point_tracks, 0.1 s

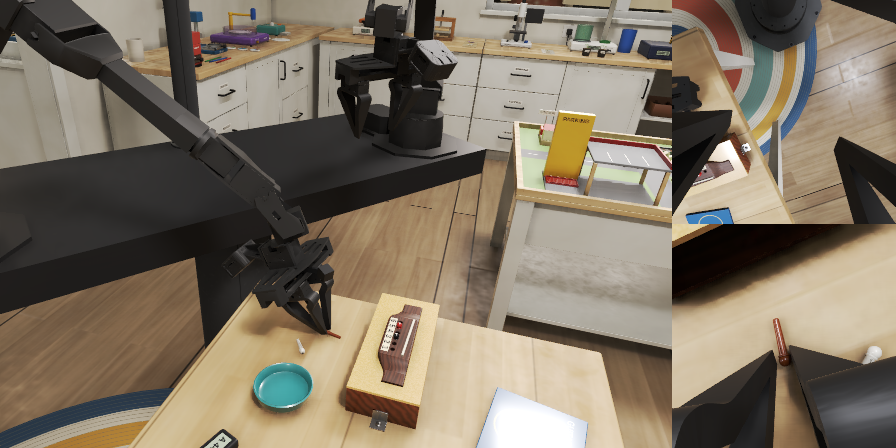R -21 143 698, 35 90 27, -42 41 -81, 10. L 61 -146 743, -7 85 53, 80 -27 54, 66. Camera 1228, 4 -88 -47
0: (288.6, 249.3, 0.665)
1: (324.9, 318.0, 0.710)
2: (315.4, 330.2, 0.686)
10: (385.6, 43.7, 0.680)
11: (396.4, 121.7, 0.766)
12: (353.4, 131.1, 0.720)

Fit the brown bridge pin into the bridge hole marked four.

0: (288.8, 249.1, 0.666)
1: (323.8, 319.4, 0.707)
2: (317.0, 328.1, 0.690)
10: (385.6, 43.7, 0.680)
11: (396.5, 121.6, 0.766)
12: (353.5, 131.0, 0.720)
